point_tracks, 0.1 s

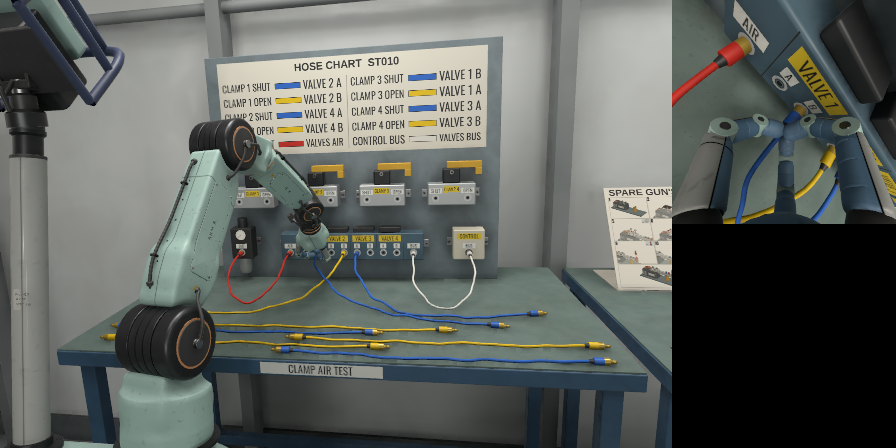R -60 97 1419, 7 59 80, 97 -24 9, 1, tips 0 -8 133, 7 4 128, -7 7 134. Base. Camera 463, -4 -98 -19
0: (310.8, 232.3, 1.322)
1: (312.0, 255.8, 1.418)
2: (318.8, 254.1, 1.419)
3: (0.000, -0.008, 0.133)
4: (0.007, 0.004, 0.128)
5: (-0.007, 0.007, 0.134)
base: (0.000, 0.000, 0.000)

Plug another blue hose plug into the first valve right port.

0: (310.8, 232.5, 1.318)
1: (312.1, 256.1, 1.414)
2: (318.5, 254.4, 1.416)
3: (0.000, -0.001, 0.129)
4: (0.007, 0.004, 0.129)
5: (0.003, -0.002, 0.127)
